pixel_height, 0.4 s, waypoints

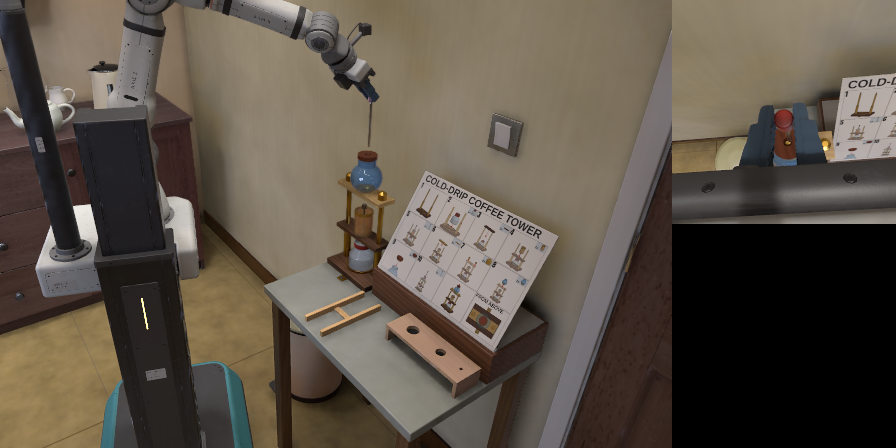R 99 384 1347, 56 74 39, 58 -1 -82, 15. Base. Camera 929, 1 49 87, 100 -3 0

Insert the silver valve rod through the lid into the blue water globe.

R368126458501499501495 B500500500
